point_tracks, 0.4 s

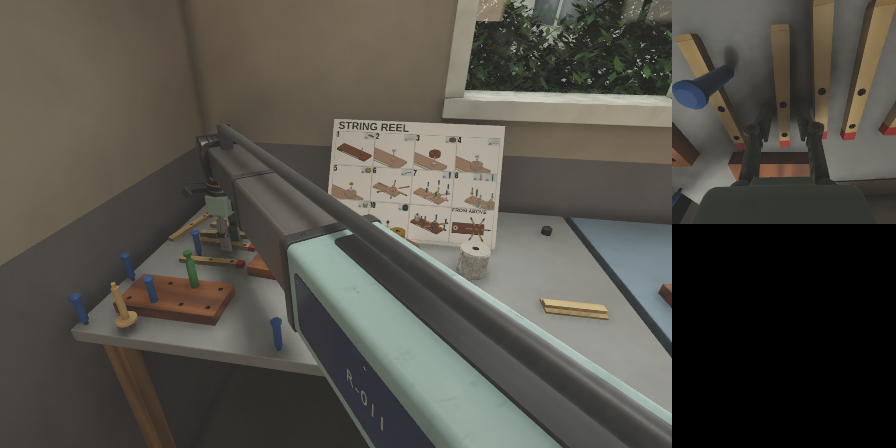R -258 41 897, 0 87 49, 24 -48 85, 33. Base. Camera 494, 0 -87 -49
0: (222.2, 195.0, 0.838)
1: (224.3, 245.3, 0.875)
2: (234.7, 234.2, 0.919)
base: (0.000, 0.000, 0.000)

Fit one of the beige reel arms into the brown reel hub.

0: (222.2, 195.2, 0.839)
1: (226.9, 242.7, 0.886)
2: (232.4, 236.9, 0.909)
